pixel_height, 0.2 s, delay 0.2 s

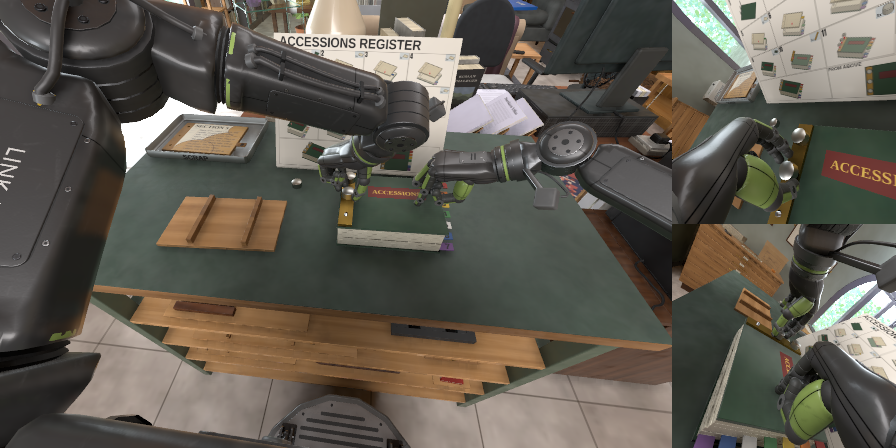R 170 368 380, -34 93 12, -88 -36 30, 0, tips 21 44 80, 16 52 126, 6 44 75, -10 40 66, -20 34 61. L 25 354 400, 0 100 0, 62 0 -78, 27, tips 15 -26 124, 24 -68 126, 6 -68 125, -10 -41 64, -22 -39 58. Base. Head 7 49. Camera 436, 0 75 66, 100 0 0

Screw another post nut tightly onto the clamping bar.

R421205058499500498500t500500500i501495499m500499499r500500500l500500500 L349189081499452500501t500501500i500500500m500500500r500500501l500500501 B500500500
